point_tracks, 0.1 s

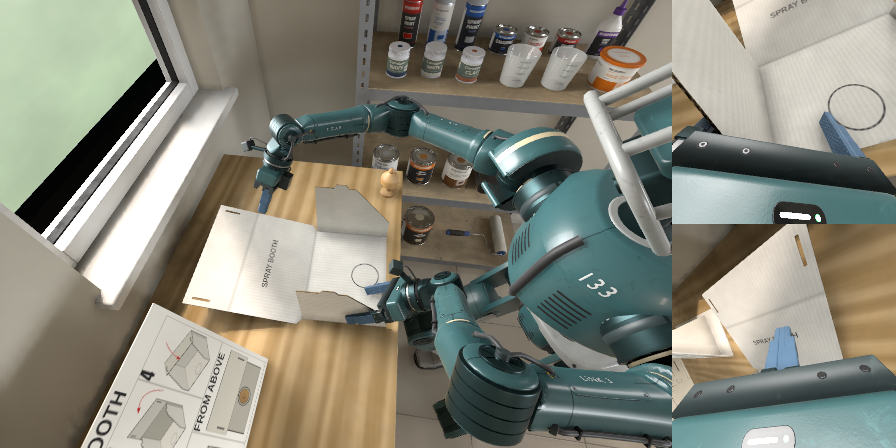R -185 -41 848, -35 80 49, 18 -45 87, 0. L 60 188 786, -80 26 55, 43 -38 82, 107. Base. Camera 783, 0 -60 -80
0: (274.7, 165.0, 0.789)
1: (260.9, 208.3, 0.839)
2: (263.8, 205.1, 0.856)
10: (407.0, 295.6, 0.720)
11: (369.9, 288.2, 0.837)
12: (349.7, 319.5, 0.734)
base: (0.000, 0.000, 0.000)

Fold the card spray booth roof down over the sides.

0: (269.3, 156.9, 0.831)
1: (253.2, 199.2, 0.870)
2: (256.8, 197.3, 0.888)
10: (404.2, 297.1, 0.734)
11: (368.8, 292.4, 0.853)
12: (348.2, 322.1, 0.745)
